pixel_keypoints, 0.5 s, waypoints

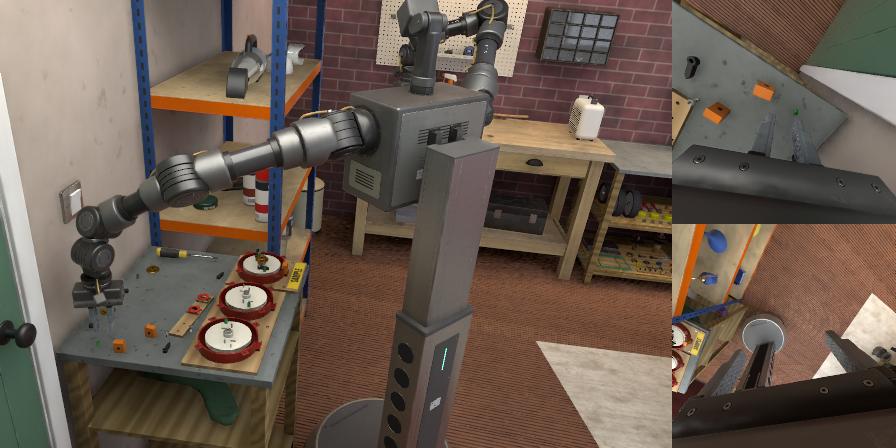R 244 -388 1972, -7 90 44, 77 -23 60, 110. L -588 257 1399, -6 89 45, -98 4 -22, 25. Base. Camera 949, 7 -90 -44

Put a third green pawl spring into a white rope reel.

R571286500 L255595500251656500270655499 B500500500
